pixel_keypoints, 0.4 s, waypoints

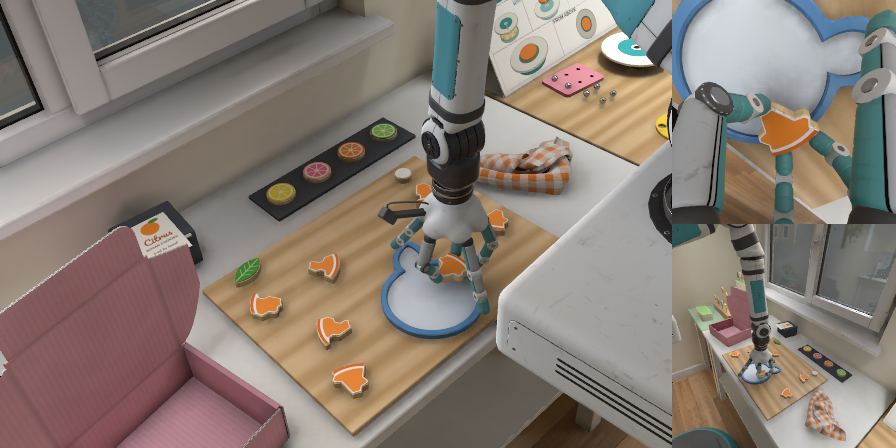R 186 65 1207, 10 75 66, 78 -47 42, 51, tips 0 -33 146, 98 -32 142, 19 27 146, -19 27 146, -98 -32 142. Base. Camera 926, -10 -74 -66

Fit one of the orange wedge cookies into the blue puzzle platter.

R616476500602574502627548497t500508497i501500499m496494498r504494498l499500499 B500500500
